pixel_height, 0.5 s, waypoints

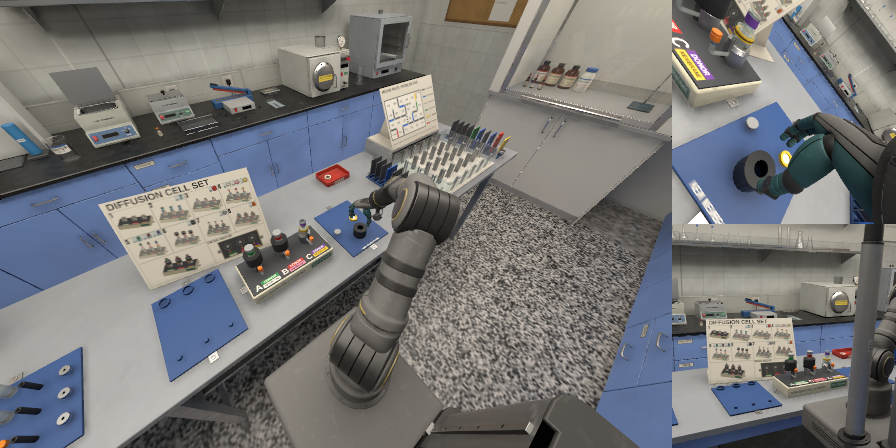R 90 604 587, 0 100 0, -77 0 64, 59, tips 13 4 104, 18 75 105, 3 75 105. Base. Camera 697, 0 73 68, 100 0 0

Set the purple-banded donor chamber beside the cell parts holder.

R334209169500471500501t500499500i500500500m500500500 B500500500
